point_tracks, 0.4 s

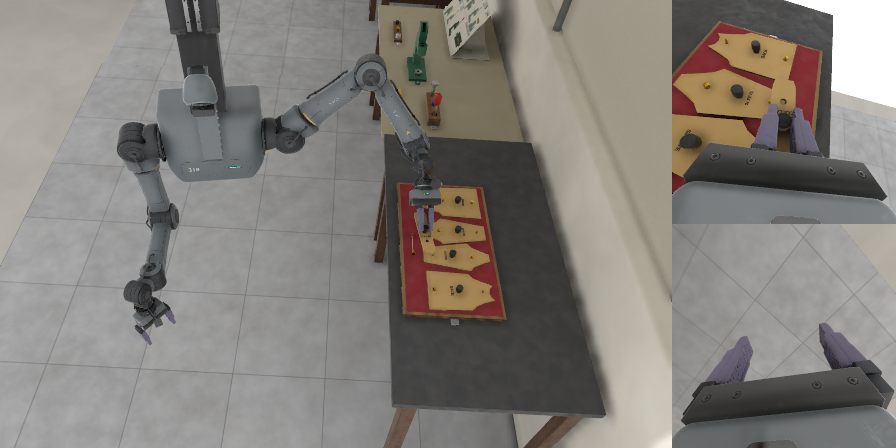R -607 365 1937, 11 70 70, -63 59 -49, 94. L 295 11 1848, 3 100 -6, -100 2 -8, 20. Base. Camera 2315, 5 -63 -77
0: (146.7, 308.2, 1.853)
1: (171.7, 317.8, 1.965)
2: (145.6, 340.6, 1.909)
10: (423.6, 190.0, 1.855)
11: (418.8, 226.4, 1.847)
12: (430.9, 226.2, 1.850)
base: (0.000, 0.000, 0.000)

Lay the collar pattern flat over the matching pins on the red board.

0: (146.7, 308.2, 1.853)
1: (171.8, 317.8, 1.965)
2: (145.7, 340.5, 1.909)
10: (417.8, 198.4, 1.865)
11: (411.5, 234.1, 1.858)
12: (417.6, 234.7, 1.858)
